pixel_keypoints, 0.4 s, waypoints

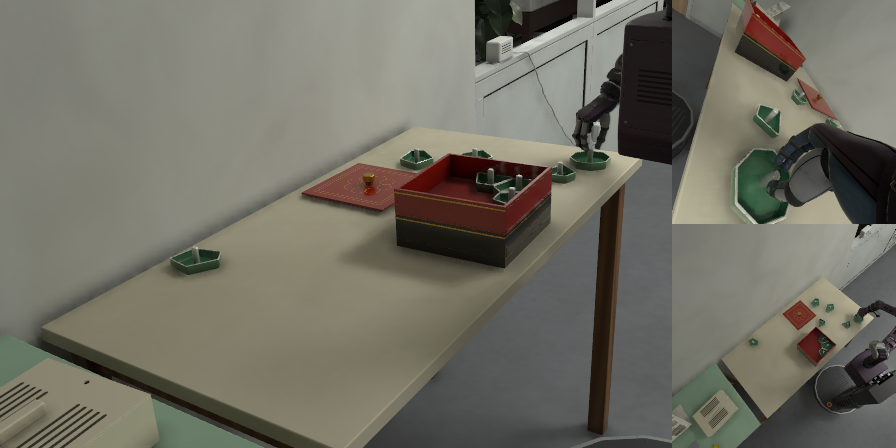R 600 -185 1886, 3 92 39, -97 12 -22, 19, tips 13 23 105, 20 55 106, 6 55 105, -8 34 55, -18 33 50. Base. Camera 673, -8 -91 -40

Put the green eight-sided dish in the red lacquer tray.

R757315502759388502746390503t500499500i500500500m500500500l500500500 B500500500
